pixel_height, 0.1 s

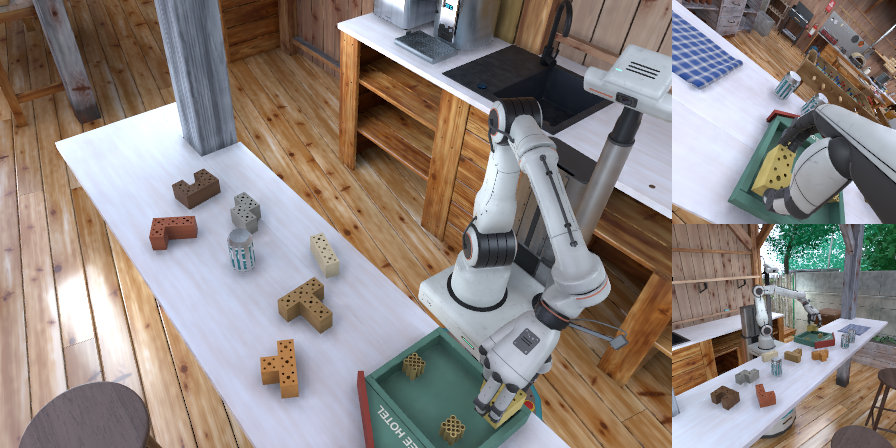R 355 1015 570, -1 100 1, -80 -1 -59, 73, tips 22 19 177, 34 113 178, 9 113 178, -14 60 79, -31 59 72. Base. Camera 1133, 1 69 73, 100 -1 0

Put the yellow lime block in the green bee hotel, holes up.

R505400106500500500485t502534494i499482498m500482496r500500500l501500500 B500500500
